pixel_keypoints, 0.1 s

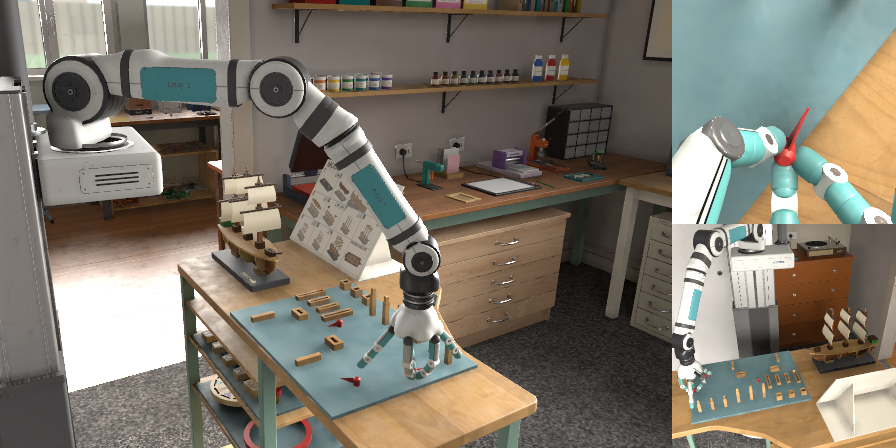R 158 297 1233, -1 95 31, 17 31 -93, 8, tips 0 -12 146, 106 -34 135, 7 10 146, -6 10 146, -102 -33 139. Base. Camera 703, 2 -95 -31

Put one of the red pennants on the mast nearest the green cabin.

R578602494573679491576687497t500518489i494502504m491487491r510486489l501501500 B500500500
